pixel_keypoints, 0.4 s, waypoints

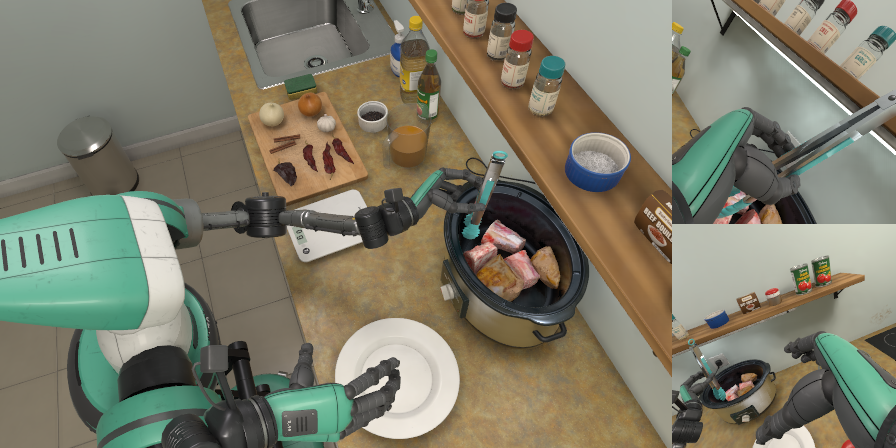R 16 175 723, 37 -32 87, 93 13 -34, 96, tips 15 -12 123, 21 106 124, 4 106 125, -13 107 122, -28 104 102. L 277 -59 1082, 98 17 -4, -17 88 -45, 26, tips 13 -20 124, 23 -60 125, 6 -62 125, -10 -42 57, -22 -41 52. Camera 1216, -8 -57 -81

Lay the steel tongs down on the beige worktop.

R474786500 L580438500641463504642444497t501492499i500505499m500503500r500500500l501500501
